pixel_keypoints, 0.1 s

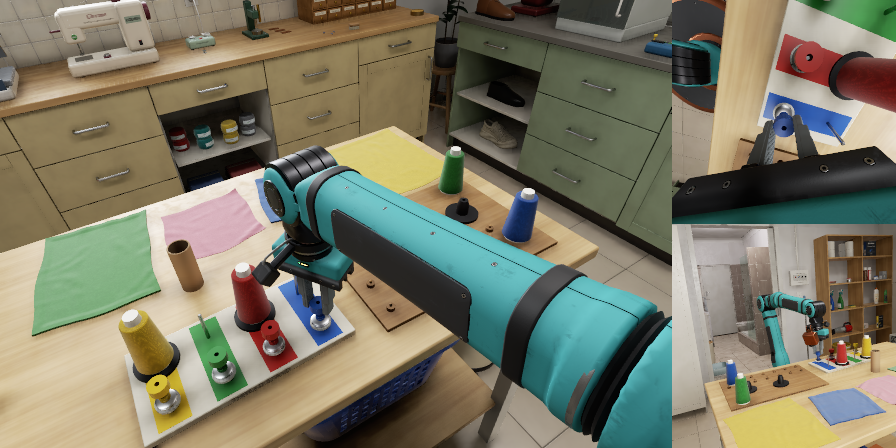R -29 125 650, 5 78 63, -88 -26 39, 25. Camera 579, -6 -78 -63

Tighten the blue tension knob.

R474532500486626493476603507
